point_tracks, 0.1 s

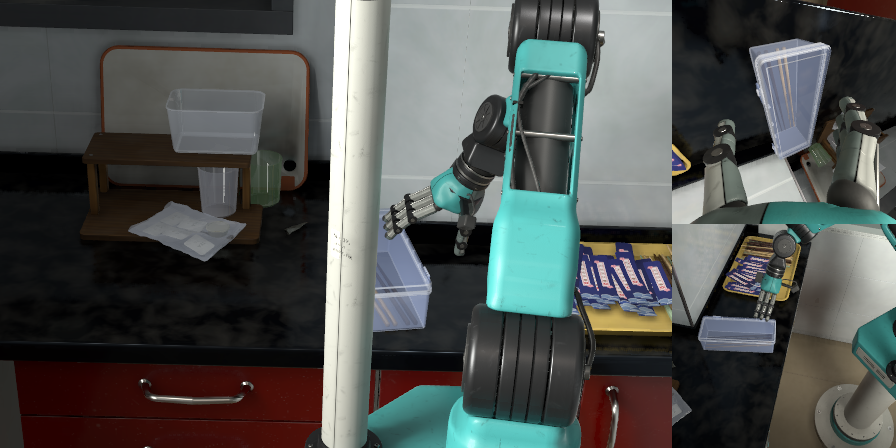R 138 18 1699, -45 69 57, -89 -30 -34, 106, tips 0 -62 123, 19 62 123, 0 62 123, -19 61 123. Camera 924, 3 -89 -45
0: (466.5, 178.6, 1.631)
1: (461.1, 247.1, 1.721)
2: (389.4, 222.4, 1.678)
3: (0.000, -0.062, 0.123)
4: (0.019, 0.062, 0.123)
5: (0.000, 0.062, 0.123)
6: (-0.019, 0.061, 0.123)

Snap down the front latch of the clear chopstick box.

0: (463.0, 154.8, 1.612)
1: (464.9, 223.9, 1.703)
2: (389.7, 204.7, 1.664)
3: (0.000, -0.065, 0.122)
4: (0.019, 0.063, 0.124)
5: (0.000, 0.062, 0.124)
6: (-0.019, 0.063, 0.123)
